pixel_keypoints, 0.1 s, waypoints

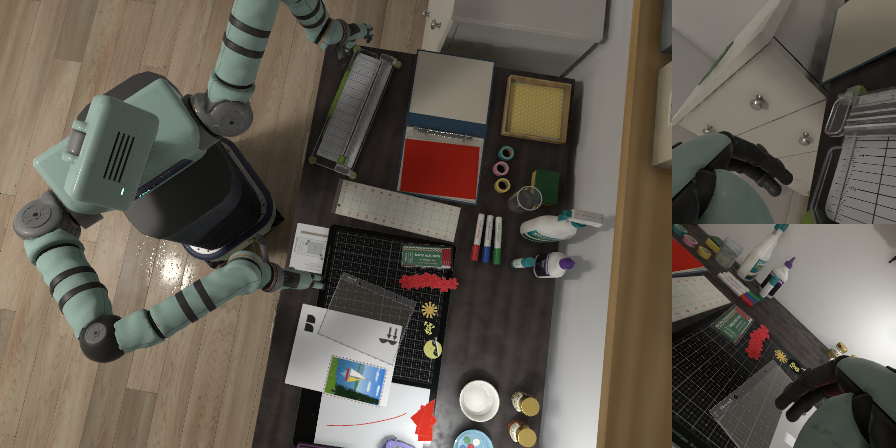R -73 130 1078, 14 11 98, 96 23 -16, 49, tips 12 9 104, 18 70 105, 3 70 105. L 66 -523 1289, 7 7 100, -81 58 2, 51, tips 13 -7 104, 18 -71 105, 3 -71 105. Camera 1238, 0 -14 -99

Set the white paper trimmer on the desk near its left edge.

R458578484454572486484583485t500500500i500500500m499500500 L520197489510241490532216490t500501500i500500500m500500500
